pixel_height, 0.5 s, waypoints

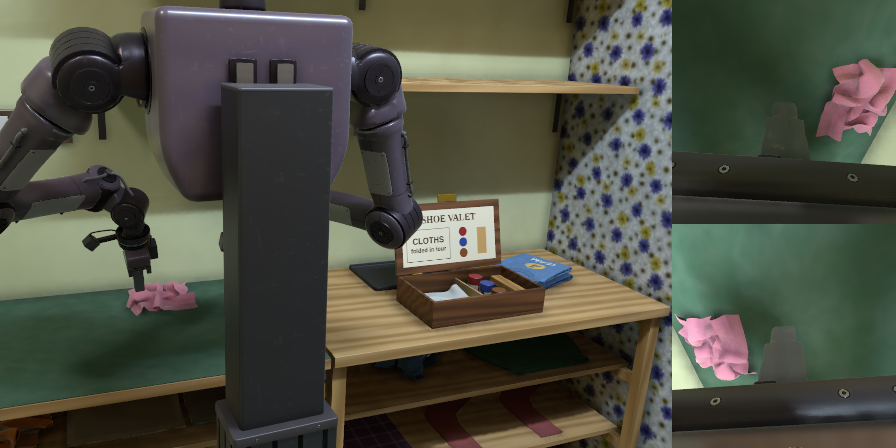R -226 530 1418, -24 94 25, 37 32 -87, 0. L -420 530 1333, -5 94 34, -41 -33 85, 0. Base. Camera 662, 1 27 96, 100 -4 0

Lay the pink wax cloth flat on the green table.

R232274132500500500501 L139284132500500500501 B532559483
